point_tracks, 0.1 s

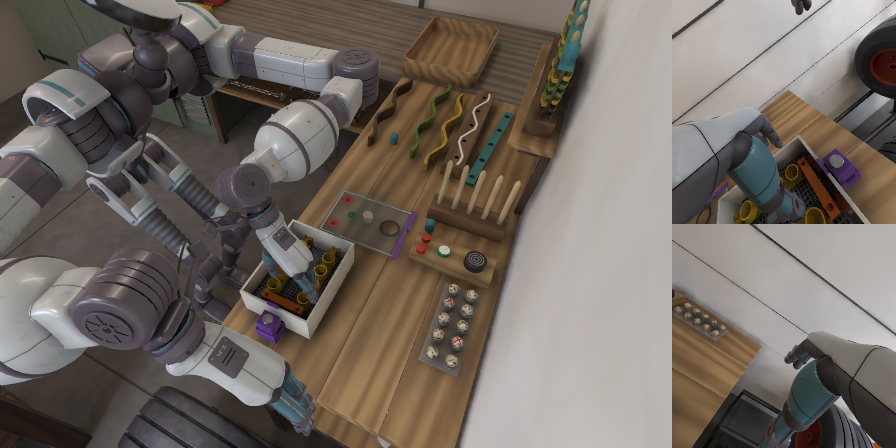R -107 242 573, 1 63 78, 90 34 -28, 119, tips 21 -14 152, 30 130 154, 6 130 155. L -93 133 868, 3 63 77, -81 -44 39, 62, tips 22 -1 153, 21 -113 155, 9 -54 93. Base. Camera 880, -2 -63 -78
0: (246.9, 359.6, 0.480)
1: (223.3, 367.7, 0.593)
2: (303.6, 411.4, 0.553)
3: (0.021, -0.014, 0.152)
4: (0.030, 0.130, 0.154)
5: (0.006, 0.130, 0.155)
10: (286.2, 251.7, 0.775)
11: (278.8, 273.8, 0.884)
12: (307.4, 292.4, 0.852)
13: (0.022, -0.001, 0.153)
14: (0.021, -0.113, 0.155)
15: (0.009, -0.054, 0.093)
base: (0.000, 0.000, 0.000)

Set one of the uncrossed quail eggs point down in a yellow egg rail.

0: (247.9, 359.5, 0.480)
1: (224.0, 367.6, 0.593)
2: (304.3, 411.4, 0.554)
10: (314.5, 245.8, 0.773)
11: (306.2, 268.9, 0.881)
12: (329.4, 287.1, 0.850)
13: (0.022, -0.012, 0.153)
14: (0.021, -0.107, 0.155)
15: (0.009, -0.054, 0.092)
